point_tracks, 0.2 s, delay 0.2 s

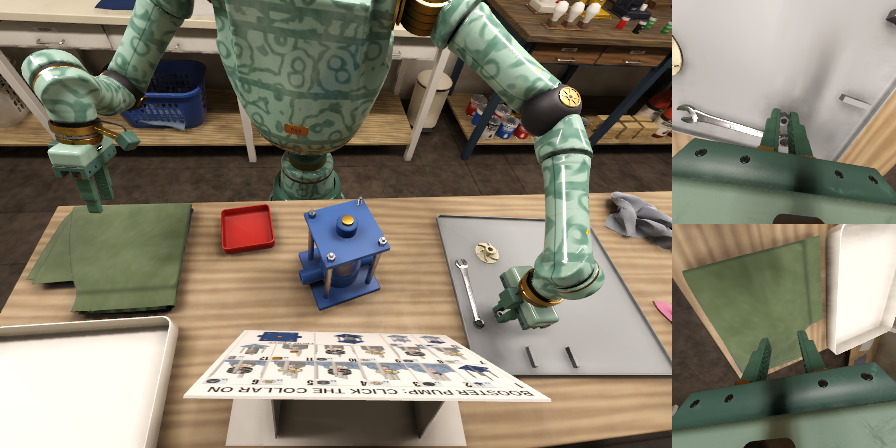R -450 -46 595, -15 82 56, 14 57 -81, 38. L 360 195 676, -8 57 82, 10 82 -56, 12. Base. Camera 660, 8 -59 -81
0: (80.2, 138.1, 0.528)
1: (106.6, 191.5, 0.618)
2: (92.3, 207.0, 0.571)
10: (534.0, 290.9, 0.578)
11: (503.6, 320.0, 0.667)
12: (497.7, 305.5, 0.685)
base: (0.000, 0.000, 0.000)

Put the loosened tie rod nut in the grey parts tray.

0: (80.2, 138.0, 0.528)
1: (106.6, 191.3, 0.618)
2: (92.3, 206.8, 0.571)
10: (528.2, 294.3, 0.590)
11: (500.6, 325.2, 0.675)
12: (492.9, 306.0, 0.700)
